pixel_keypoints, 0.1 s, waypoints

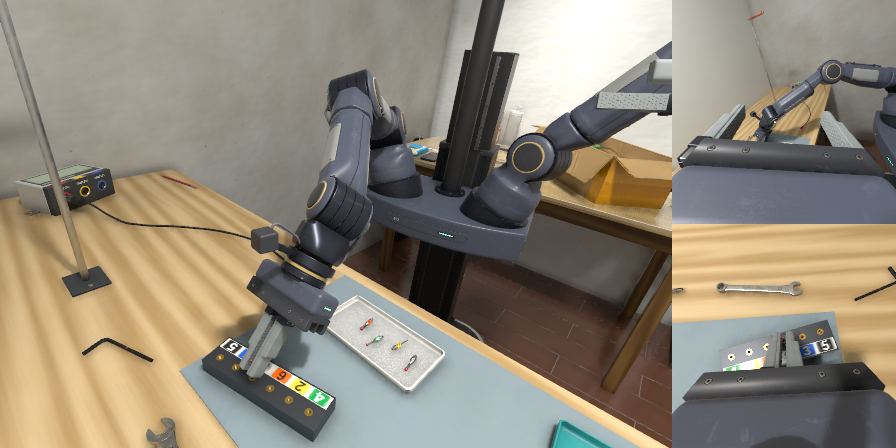R -103 176 436, -48 87 -10, -74 -34 58, 6. L 337 -154 394, -95 -13 27, 28 -10 95, 110. Camera 405, 7 -89 -45

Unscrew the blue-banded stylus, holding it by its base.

R456574517424713507410698500 L893301499766317499829269499
